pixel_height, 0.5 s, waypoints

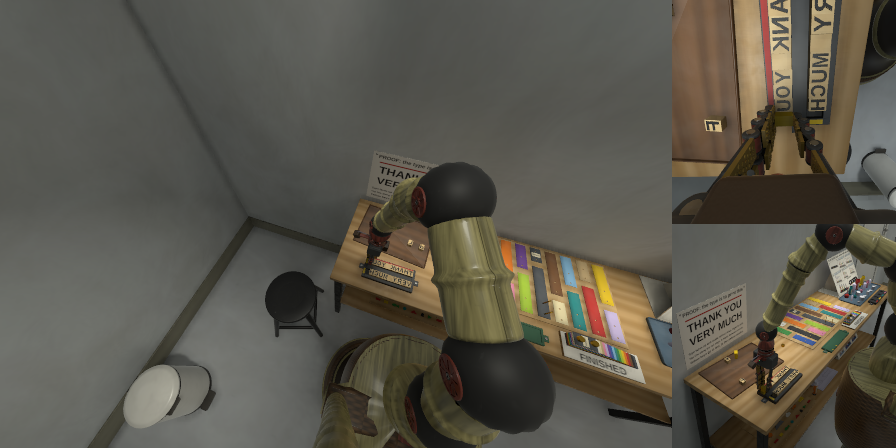R 156 906 408, 0 100 1, -33 1 -94, 25. Base. Camera 959, 0 84 54, 100 0 0

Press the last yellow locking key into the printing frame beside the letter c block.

R370258053499500500515 B500500500
